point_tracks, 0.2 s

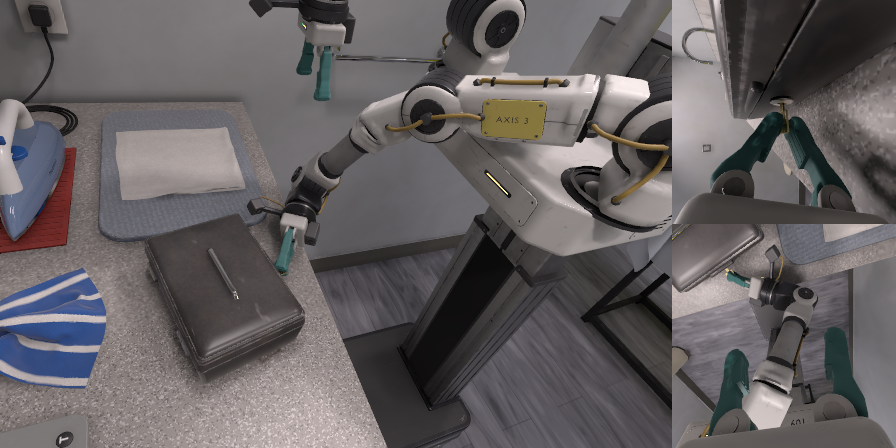R -35 -223 611, -18 72 67, -36 -69 63, 72. L -96 76 709, -23 83 -51, -5 52 85, 3. Camera 584, 18 -72 -67
0: (324.9, -7.8, 0.530)
1: (322.3, 92.8, 0.582)
2: (303.1, 65.6, 0.640)
10: (299.7, 210.9, 0.771)
11: (281.5, 268.0, 0.719)
12: (280.7, 262.6, 0.699)

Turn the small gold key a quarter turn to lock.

0: (324.9, -7.6, 0.530)
1: (322.2, 93.0, 0.582)
2: (303.1, 65.7, 0.640)
10: (299.5, 210.9, 0.770)
11: (281.7, 269.7, 0.725)
12: (280.3, 261.0, 0.693)
